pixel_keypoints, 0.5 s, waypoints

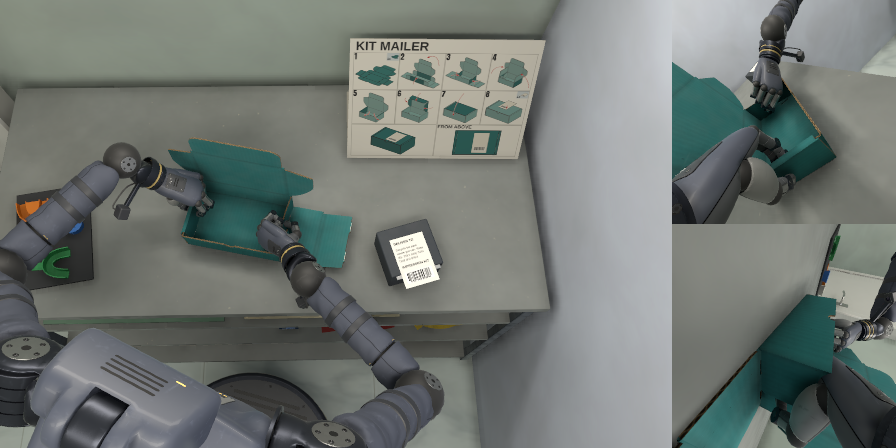R -122 -14 1378, 19 -63 75, -98 -13 13, 0, tips 21 35 106, 20 48 109, 7 45 63, -10 42 56, -22 42 50. L -323 -33 1377, 4 34 94, -99 -14 9, 6, tips 16 -36 124, 22 -56 123, 6 -57 122, -10 -44 55, -22 -41 51. Base. Camera 1314, 1 -36 -93

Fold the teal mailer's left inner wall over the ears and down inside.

R433542506451491505442490505t500518487i505481482m500499500r500499500l501500500 L346445507356478505364479506t505462481i498514495m499511494r500501501l501501501 B500500500
